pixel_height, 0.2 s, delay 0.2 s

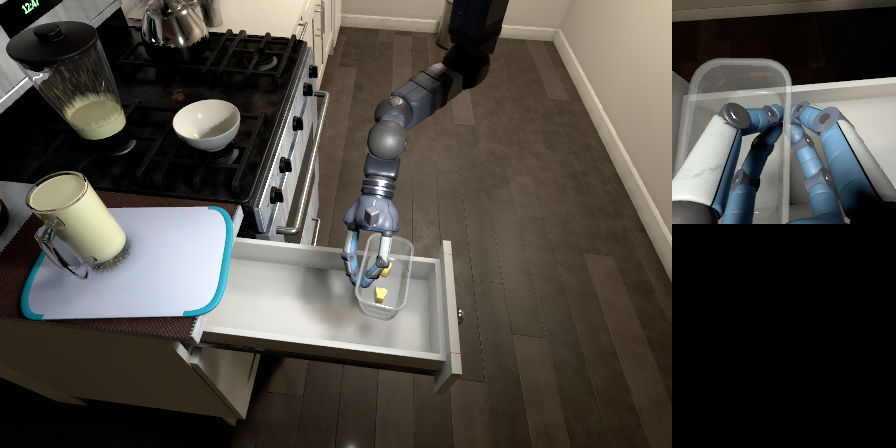R 55 592 339, -17 64 -75, -60 54 60, 2, tips 0 -10 146, 8 1 147, 0 8 147, -10 -1 145. Base. Camera 774, 1 79 62, 100 -2 0

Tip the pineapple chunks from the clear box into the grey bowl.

R360274194498503500498t500515491i477498485m501475483r517504490 B500500500
